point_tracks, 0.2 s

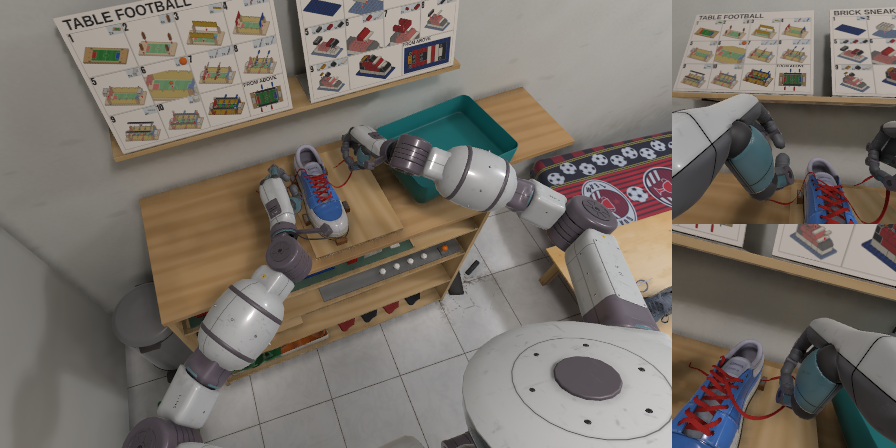R 31 -185 1210, -43 37 82, -30 -92 26, 0, tips 24 49 134, 28 65 136, 9 56 79. L -120 -107 1096, 16 -38 91, 60 77 22, 1, tips 24 -42 133, 27 -74 135, 8 -54 93. Base. Camera 1826, 0 -54 -84
0: (366.1, 135.9, 1.111)
1: (346.8, 161.6, 1.207)
2: (344.7, 155.5, 1.213)
3: (0.024, 0.049, 0.134)
4: (0.028, 0.065, 0.136)
5: (0.009, 0.056, 0.079)
10: (275.6, 197.0, 0.986)
11: (291.3, 185.0, 1.098)
12: (286.2, 178.6, 1.093)
13: (0.024, -0.042, 0.133)
14: (0.027, -0.074, 0.135)
15: (0.008, -0.054, 0.093)
base: (0.000, 0.000, 0.000)

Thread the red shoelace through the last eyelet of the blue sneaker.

0: (362.6, 138.7, 1.113)
1: (344.7, 163.3, 1.212)
2: (342.7, 157.1, 1.217)
3: (0.025, 0.060, 0.128)
4: (0.030, 0.055, 0.130)
10: (275.9, 197.3, 0.986)
11: (291.5, 185.3, 1.098)
12: (286.4, 178.8, 1.093)
14: (0.027, -0.075, 0.135)
